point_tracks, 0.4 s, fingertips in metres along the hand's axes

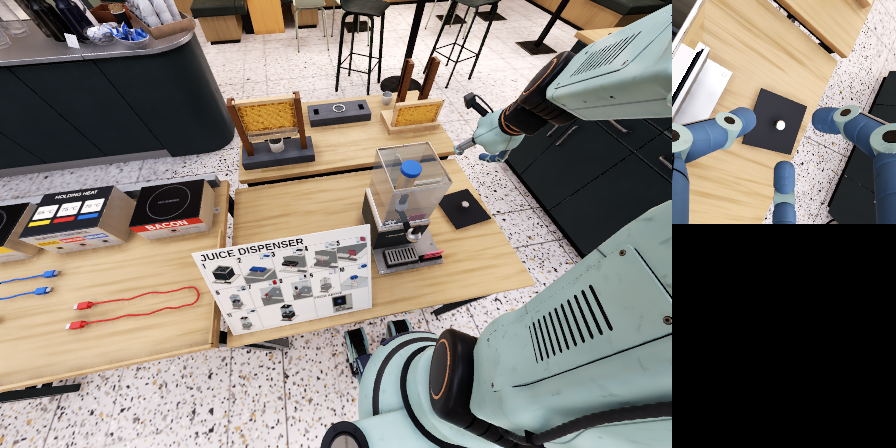R 355 -197 576, 11 -1 99, 96 -27 -10, 48, tips 0 -32 147, 28 16 147, -27 16 147. Base. Camera 739, 0 -51 -86
0: (502.9, 126.9, 0.456)
1: (459.6, 150.4, 0.579)
2: (486.6, 142.3, 0.572)
3 thumb: (0.000, -0.032, 0.147)
4 index: (0.028, 0.016, 0.147)
5 middle: (-0.027, 0.016, 0.147)
base: (0.000, 0.000, 0.000)

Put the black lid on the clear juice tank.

0: (501.1, 153.7, 0.542)
1: (465.5, 171.8, 0.665)
2: (488.2, 161.9, 0.657)
3 thumb: (0.000, -0.032, 0.146)
5 middle: (-0.027, 0.016, 0.146)
